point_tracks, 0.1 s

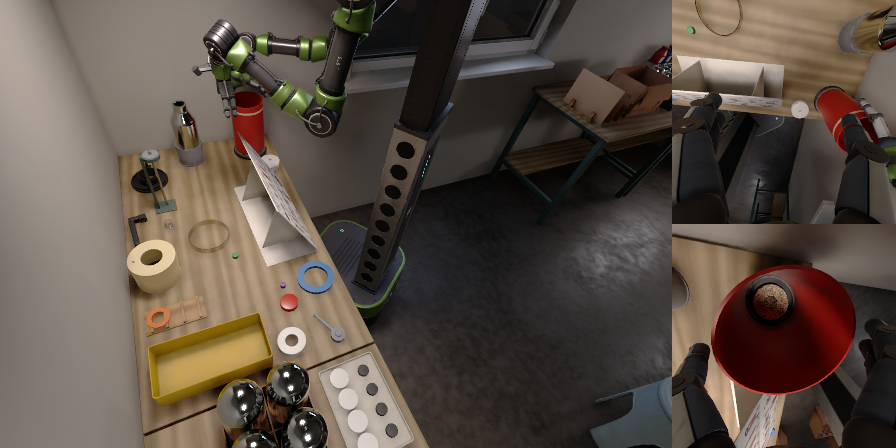R -370 -495 1472, 4 58 82, 80 -51 32, 126, tips 0 -90 136, 12 88 138, -12 88 138. L -367 -407 1188, -10 66 74, -43 -70 57, 126, tips 0 75 145, 12 -74 147, -12 -74 147. Base. Camera 1041, 11 -66 -74
0: (236.9, 75.5, 1.374)
1: (228.8, 109.5, 1.449)
2: (260.2, 95.2, 1.495)
3: (0.000, -0.090, 0.136)
4: (0.012, 0.088, 0.138)
5: (-0.012, 0.088, 0.138)
10: (219.3, 64.2, 1.099)
11: (218.8, 89.2, 1.230)
12: (230.0, 111.7, 1.147)
13: (0.000, 0.075, 0.145)
14: (0.012, -0.074, 0.147)
15: (-0.012, -0.074, 0.147)
base: (0.000, 0.000, 0.000)

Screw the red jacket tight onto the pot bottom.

0: (239.9, 76.9, 1.369)
1: (237.3, 114.0, 1.433)
2: (252.1, 91.5, 1.509)
3: (0.000, -0.089, 0.136)
4: (0.012, 0.087, 0.138)
10: (219.3, 64.2, 1.099)
11: (218.8, 89.3, 1.230)
12: (230.0, 111.7, 1.147)
